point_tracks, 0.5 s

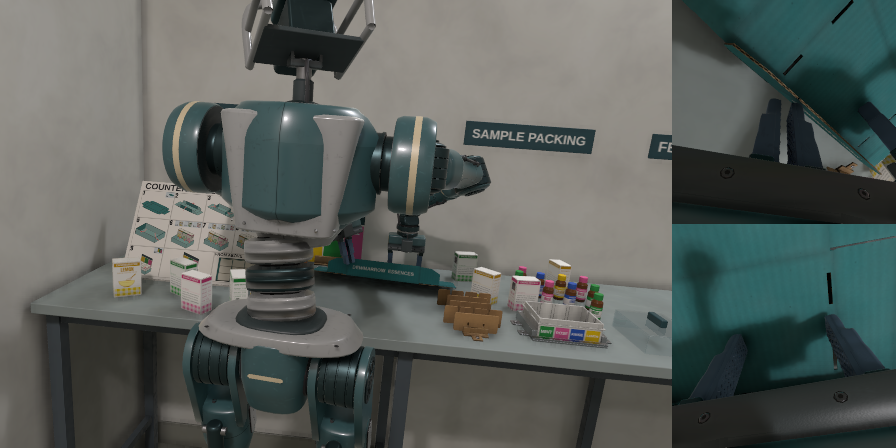R 209 151 1443, -7 97 21, 99 9 -10, 75. L 39 107 1398, 22 96 18, 89 -27 38, 8. Base. Camera 482, 7 -97 -21
0: (406.2, 234.0, 1.417)
1: (387.0, 269.8, 1.448)
2: (417.5, 273.0, 1.438)
10: (339.3, 220.2, 1.377)
11: (352.0, 257.1, 1.403)
12: (343.8, 259.9, 1.393)
base: (0.000, 0.000, 0.000)

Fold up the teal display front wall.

0: (399.8, 225.4, 1.384)
1: (383.9, 259.7, 1.443)
2: (408.1, 268.0, 1.377)
10: (311.0, 185.9, 1.320)
11: (332.7, 223.9, 1.353)
12: (301.0, 229.8, 1.331)
